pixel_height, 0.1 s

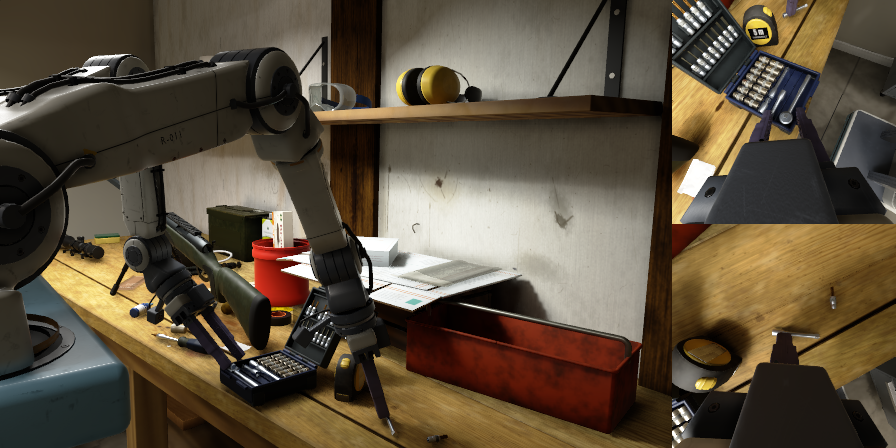R 73 406 822, 29 96 4, 12 0 -99, 0. L -181 378 952, 65 72 -23, -34 0 -94, 35. Camera 426, 0 15 99, 100 -1 0

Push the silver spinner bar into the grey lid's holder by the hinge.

R381399034500500500500 L230357047500500500500
